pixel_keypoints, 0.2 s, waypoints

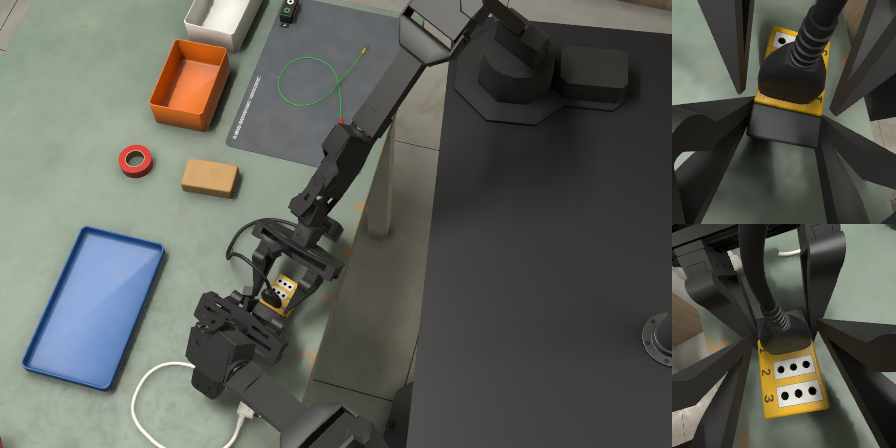R -98 117 1502, -42 87 26, -83 -49 28, 54. L -107 143 1515, 39 -12 91, 82 50 -28, 45. Camera 1423, -3 -47 -88

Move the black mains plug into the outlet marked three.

R468510501454624502421591500 L396658500447647500417618500
